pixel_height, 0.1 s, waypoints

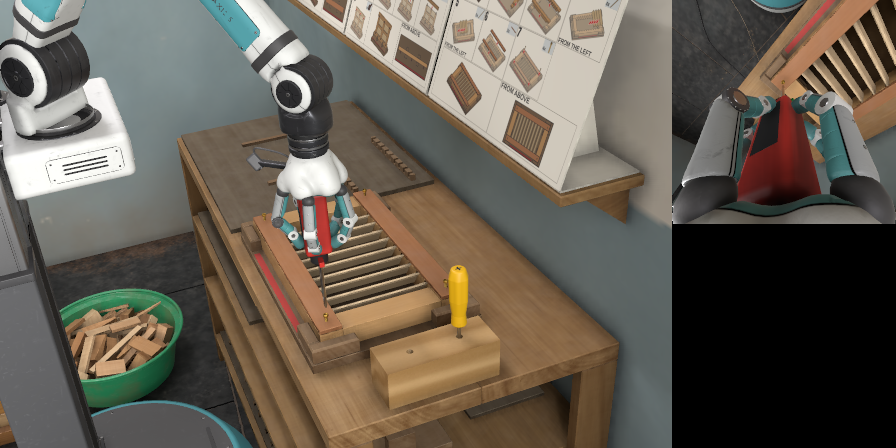R -78 658 1095, 0 100 0, 98 0 18, 39, tips 0 -29 146, 25 -8 146, 15 22 145, -15 22 145, -26 -8 145. Base. Camera 882, -4 50 86, 100 8 0

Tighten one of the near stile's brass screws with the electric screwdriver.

R319238221500500500486t500530482i461510471m485470479r517467475l536510474 B500500500
